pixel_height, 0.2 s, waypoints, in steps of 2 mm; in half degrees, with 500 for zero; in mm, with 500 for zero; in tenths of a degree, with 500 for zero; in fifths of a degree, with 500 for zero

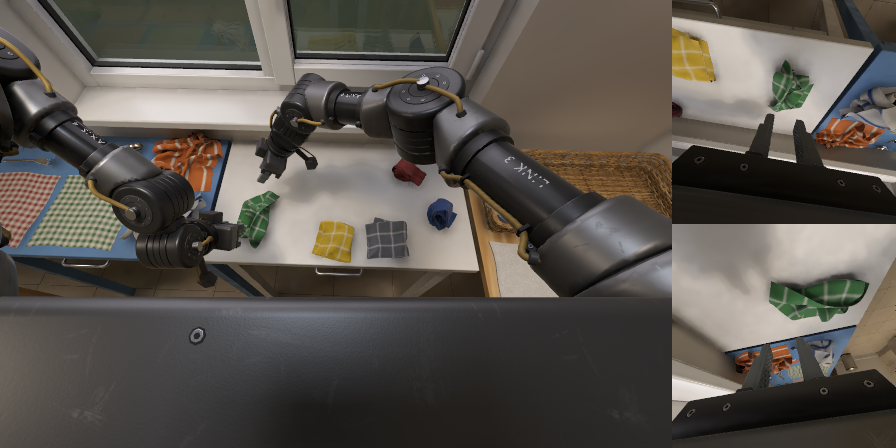R -198 606 448, -53 85 2, -3 0 -100, 34. L -245 583 274, 9 83 55, -99 1 14, 28. Base. Head 0 64. Camera 1537, 0 90 43, 100 0 0

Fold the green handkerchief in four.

R265179448501501501500 L236232460500500500500 B500500501
